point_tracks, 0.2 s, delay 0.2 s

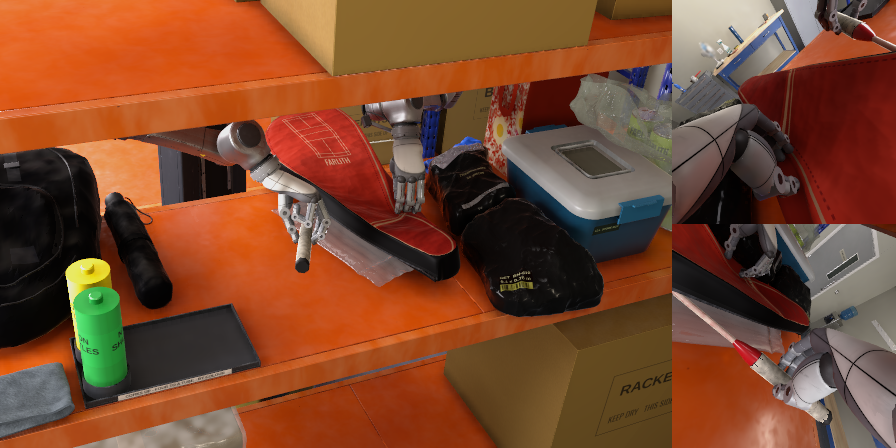R -70 25 1721, 3 96 27, 100 -2 -4, 19, tips 17 40 134, 26 75 135, 7 76 135, -11 46 60. L 147 -47 1925, -5 83 55, -18 -55 82, 31, tips 13 -17 134, 25 -67 136, 7 -63 135, -11 -80 131. Base. Camera 1064, 5 -83 -55
0: (298.2, 178.0, 1.688)
1: (291.3, 235.6, 1.721)
2: (310.4, 235.1, 1.720)
3: (0.017, 0.040, 0.134)
4: (0.026, 0.075, 0.135)
5: (0.007, 0.076, 0.135)
6: (-0.011, 0.046, 0.060)
10: (404.1, 156.5, 1.859)
11: (396.5, 196.7, 1.946)
12: (401.9, 208.6, 1.904)
13: (0.013, -0.017, 0.134)
14: (0.025, -0.067, 0.136)
15: (0.007, -0.063, 0.135)
16: (-0.011, -0.080, 0.131)
base: (0.000, 0.000, 0.000)

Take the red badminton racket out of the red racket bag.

0: (272.8, 184.3, 1.663)
1: (267.7, 242.2, 1.697)
2: (279.3, 242.8, 1.693)
3: (0.024, 0.083, 0.109)
4: (0.023, 0.053, 0.127)
5: (0.006, 0.054, 0.126)
6: (-0.011, 0.046, 0.061)
10: (403.9, 159.4, 1.863)
11: (397.2, 201.2, 1.943)
12: (400.7, 209.0, 1.916)
13: (0.014, -0.022, 0.134)
14: (0.025, -0.060, 0.136)
15: (0.007, -0.061, 0.135)
